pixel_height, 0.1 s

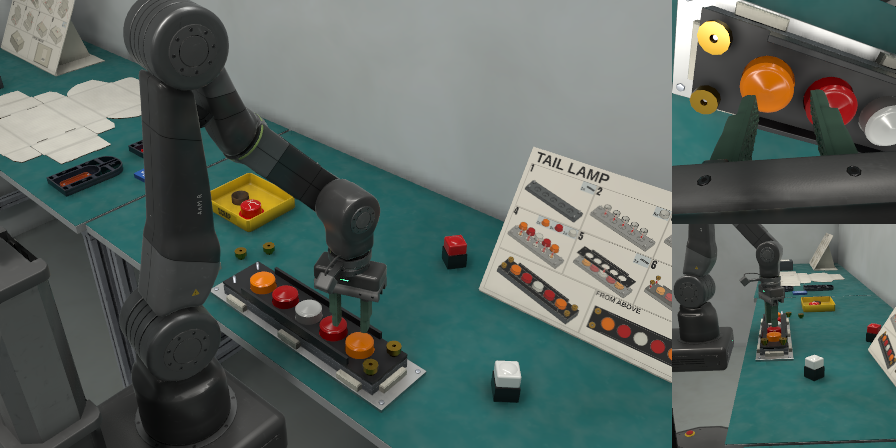R 8 805 907, 0 100 0, -93 0 36, 40. Base. Camera 902, -1 55 83, 100 2 0

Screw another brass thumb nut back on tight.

R335300101500455501500 B500500500
